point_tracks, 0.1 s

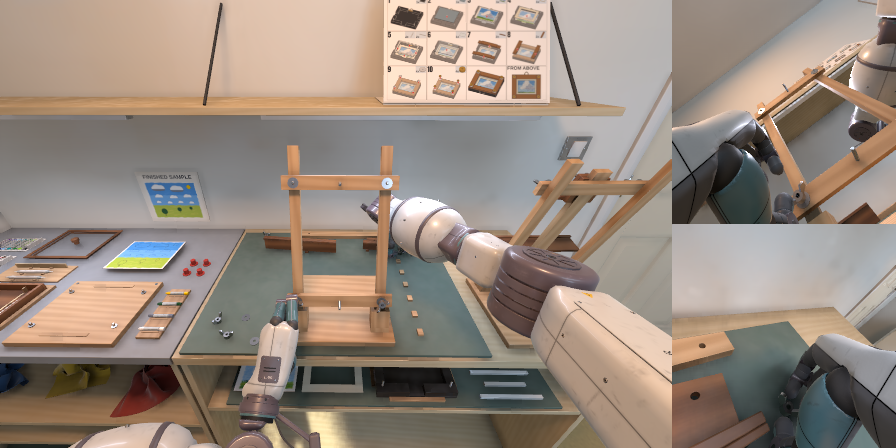R 231 111 974, -1 87 50, 87 -25 43, 14, tips 24 34 133, 26 82 135, 9 54 92. L -97 196 589, 1 -26 97, -10 96 26, 14, tips 24 -34 133, 26 -82 135, 8 -55 93. Base. Head 0 30. Camera 1442, 0 -87 -50
0: (403.5, 225.0, 0.914)
1: (395.4, 255.0, 0.966)
2: (402.6, 252.2, 0.981)
3: (0.024, 0.034, 0.133)
4: (0.026, 0.082, 0.135)
5: (0.009, 0.054, 0.092)
10: (278.9, 351.9, 0.473)
11: (290.1, 319.2, 0.594)
12: (291.0, 305.5, 0.585)
13: (0.024, -0.034, 0.133)
14: (0.026, -0.082, 0.135)
15: (0.008, -0.055, 0.093)
base: (0.000, 0.000, 0.000)
head: (0.001, 0.525)

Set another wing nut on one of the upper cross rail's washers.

0: (403.5, 225.1, 0.914)
1: (395.8, 255.0, 0.967)
2: (402.5, 252.5, 0.981)
3: (0.024, 0.037, 0.133)
4: (0.026, 0.079, 0.136)
10: (278.9, 351.8, 0.474)
11: (290.1, 319.1, 0.594)
12: (291.0, 305.5, 0.585)
